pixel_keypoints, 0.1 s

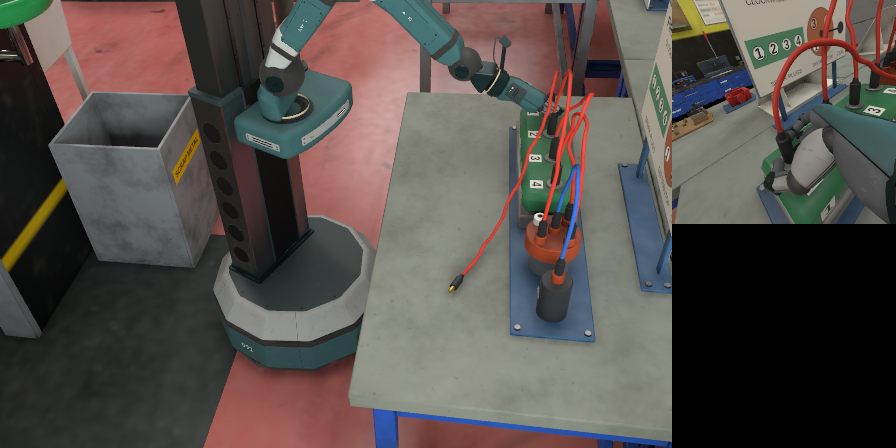R 509 -277 1623, 78 14 60, 41 61 -67, 17, tips 18 24 106, 18 69 107, 7 43 68. Base. Camera 1029, -8 -74 -67

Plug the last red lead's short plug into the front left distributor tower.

R681302499709317497717327500t499500500i500501500m499500505 B500500500
